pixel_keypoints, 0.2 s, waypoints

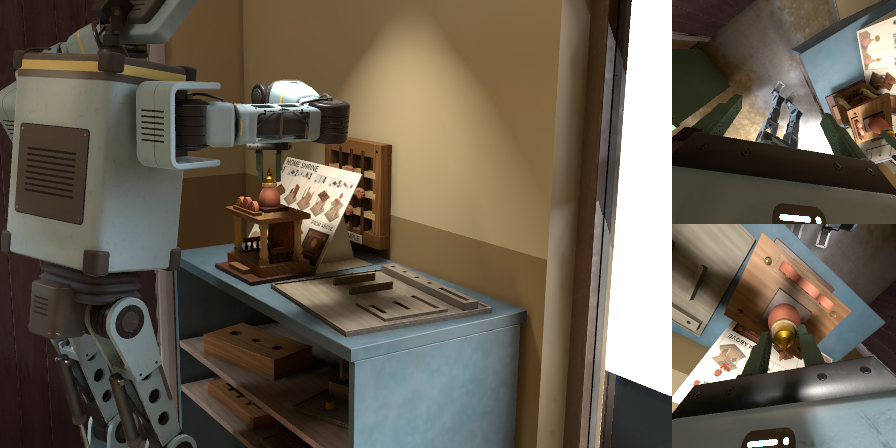R -174 -124 2276, 0 98 19, -99 -3 15, 37. L -548 -320 2401, 0 98 21, 99 4 -16, 110. Base. Camera 610, 0 -98 -21

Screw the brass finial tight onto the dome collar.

R433360500444429501423428499 L300261500
